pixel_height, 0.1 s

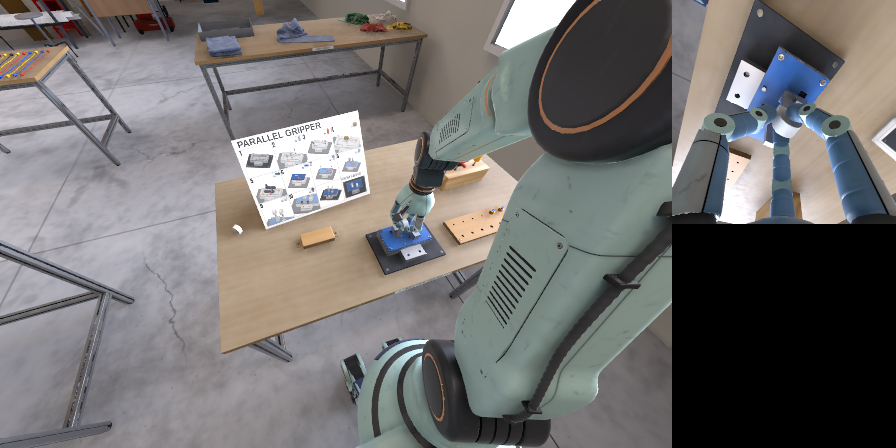R 203 538 387, -2 100 -1, -33 0 95, 15, tips 0 -17 147, 13 4 149, -15 5 149. Base. Camera 658, 0 81 58, 100 0 0

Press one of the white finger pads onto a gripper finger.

R403223115500500500486t500505500i494500498m507500498
